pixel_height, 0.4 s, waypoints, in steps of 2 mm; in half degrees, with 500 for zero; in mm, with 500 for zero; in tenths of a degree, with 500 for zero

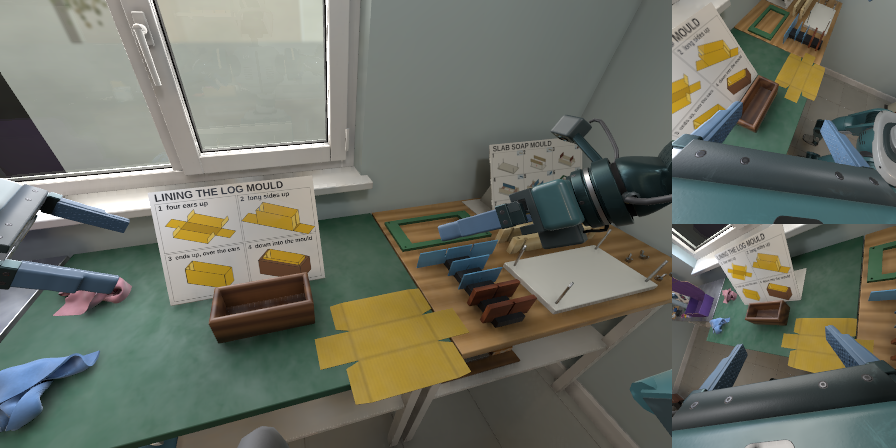R 191 225 297, -61 65 45, 76 33 56, 110. L -282 219 245, 66 66 35, 46 2 -89, 110. Base. Camera 1412, 0 59 81, 100 0 0

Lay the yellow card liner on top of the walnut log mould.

R469227594 L224283546485509537490 B500500500
